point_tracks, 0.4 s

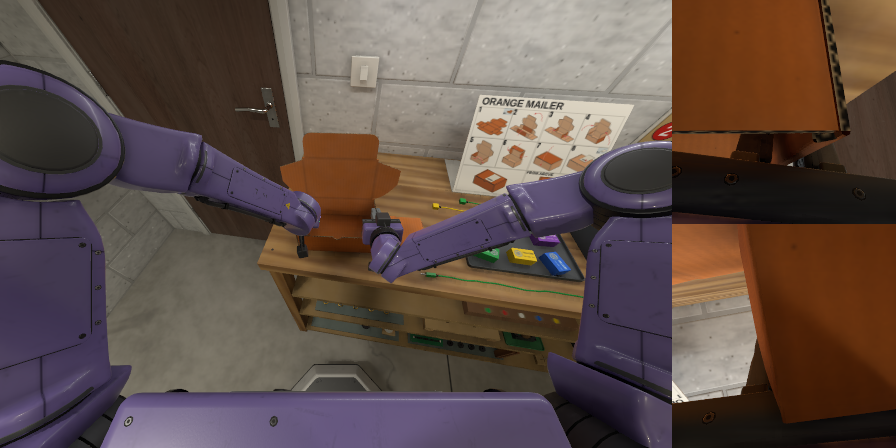R 115 -29 648, 1 -50 87, -100 0 0, 2. L -99 -16 675, -10 2 99, -99 -13 -10, 20. Base. Head 0 52. Camera 558, 0 -62 -79
0: (382.0, 235.7, 0.544)
1: (378.5, 213.1, 0.648)
2: (370.9, 213.0, 0.648)
10: (299.8, 215.4, 0.556)
11: (295.3, 216.8, 0.673)
12: (308.6, 218.6, 0.677)
base: (0.000, 0.000, 0.000)
head: (-0.001, 0.909)

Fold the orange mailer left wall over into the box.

0: (382.1, 237.3, 0.548)
1: (378.4, 213.4, 0.650)
2: (371.5, 213.4, 0.650)
10: (301.8, 219.5, 0.570)
11: (296.5, 220.3, 0.687)
12: (308.7, 221.9, 0.691)
head: (0.001, 0.907)
